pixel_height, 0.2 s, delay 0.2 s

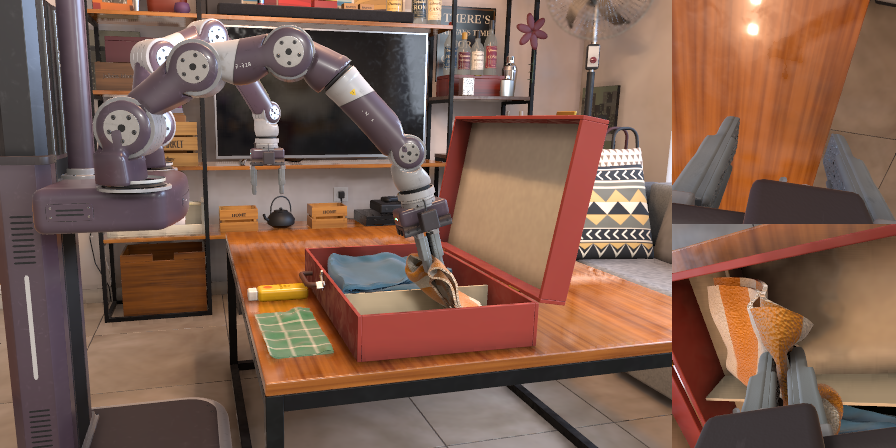R 188 274 1056, 26 96 2, -94 26 -20, 11. L -200 206 1672, 0 100 -1, -98 0 -22, 70. Base. Camera 423, 0 18 98, 100 0 0

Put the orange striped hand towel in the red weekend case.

R420278123499500506495 B500500500
